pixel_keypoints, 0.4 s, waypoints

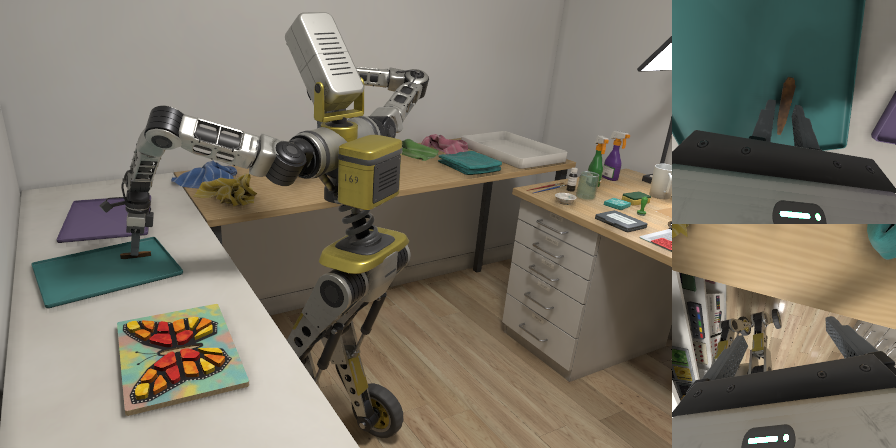R -17 -328 2021, -1 92 39, 60 -31 74, 110. L -585 72 1638, -18 92 35, -24 -39 89, 25. Base. Camera 750, 1 -92 -39

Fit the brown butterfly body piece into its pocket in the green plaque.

R495313500 L302480501300532499299541504 B500500500
